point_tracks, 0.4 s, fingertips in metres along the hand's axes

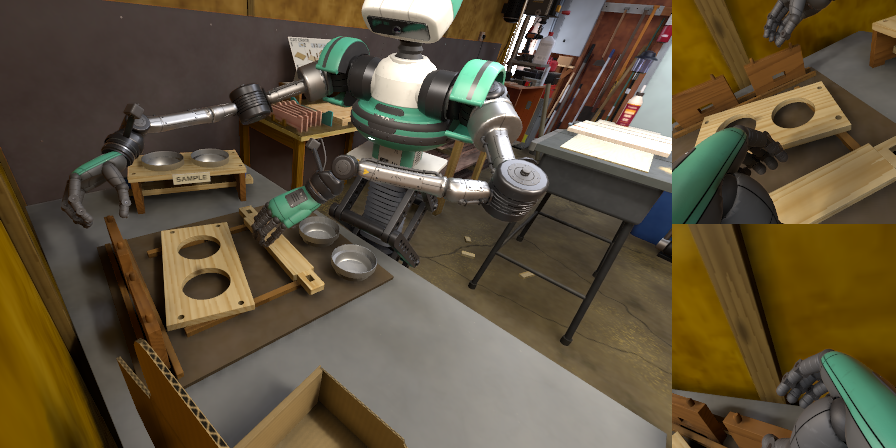R -437 -18 618, 40 91 -13, -71 21 -67, 41, tips 15 19 124, 21 75 125, 4 75 125, -12 76 122, -27 78 109. L -138 10 753, -33 60 73, 83 -19 53, 69, tips 15 -5 124, 21 -89 125, 4 -89 125, -12 -90 122, -27 -90 109. Base. Camera 502, 11 -84 -53
0: (85.8, 157.6, 0.634)
1: (123.1, 210.3, 0.638)
2: (84.7, 216.6, 0.597)
3 thumb: (0.015, 0.019, 0.124)
4 index: (0.021, 0.075, 0.125)
5 middle: (0.004, 0.075, 0.125)
6 ring: (-0.012, 0.076, 0.122)
7 little: (-0.027, 0.078, 0.109)
10: (286.9, 192.5, 0.666)
11: (292.5, 223.8, 0.776)
12: (257.0, 231.3, 0.729)
13 thumb: (0.015, -0.005, 0.124)
14 index: (0.021, -0.089, 0.125)
15 middle: (0.004, -0.089, 0.125)
16 ring: (-0.012, -0.090, 0.122)
17 little: (-0.027, -0.090, 0.109)
base: (0.000, 0.000, 0.000)

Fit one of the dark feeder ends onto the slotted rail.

0: (93.8, 177.4, 0.658)
1: (129.9, 228.0, 0.662)
2: (93.1, 235.3, 0.621)
3 thumb: (0.015, 0.018, 0.124)
4 index: (0.021, 0.076, 0.125)
5 middle: (0.004, 0.076, 0.126)
10: (286.0, 205.5, 0.684)
11: (292.0, 233.7, 0.796)
12: (257.4, 242.0, 0.749)
17 little: (-0.027, -0.093, 0.109)
